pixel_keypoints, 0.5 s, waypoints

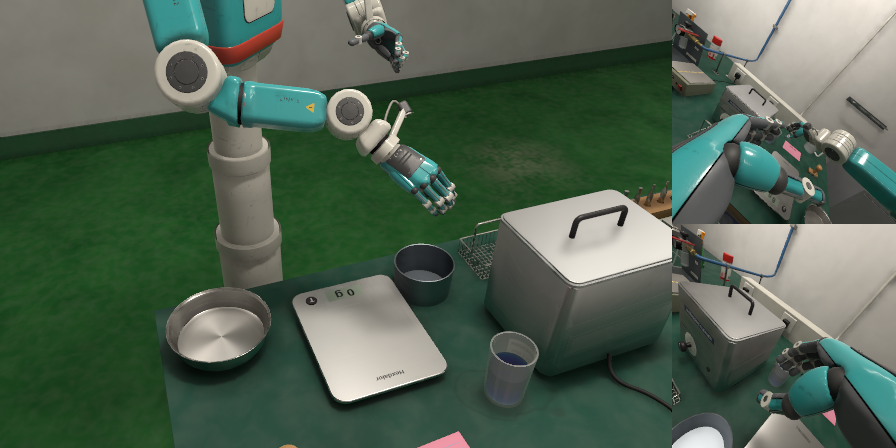R 138 -38 780, 49 60 63, 59 30 -75, 31, tips 10 10 82, 14 51 83, 3 51 82, -8 52 80, -18 52 72. L 61 -272 898, -45 55 -70, -89 -37 28, 63, tips 10 8 81, 14 -69 82, 3 -70 83, -8 -70 80, -19 -69 68. Camera 641, 0 -81 -58

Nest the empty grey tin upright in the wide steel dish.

R563497617585561601607578610t500500500m500500500r500498500l500498500 L562303569513332574558356576
